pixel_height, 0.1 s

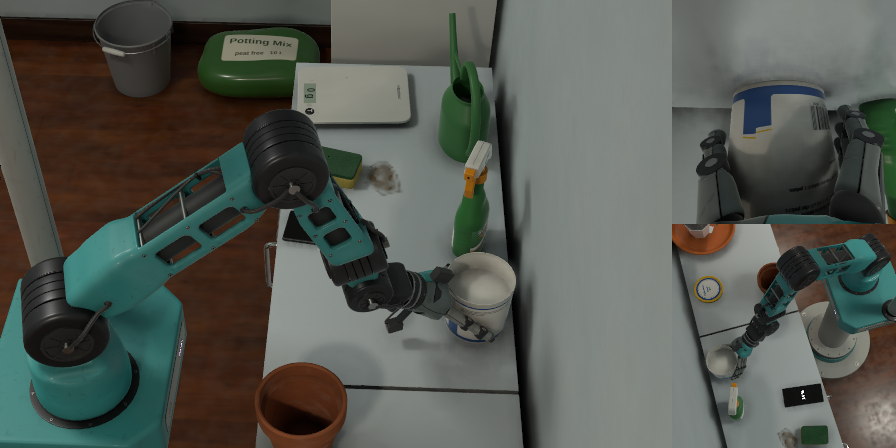R 216 1407 1146, 77 58 27, -33 0 94, 106, tips 0 -69 119, 19 60 123, 0 60 123, -19 61 123. Camera 1449, 0 73 69, 100 0 0

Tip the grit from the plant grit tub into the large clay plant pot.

R469303042t500495497i500490500m500490500r500506499
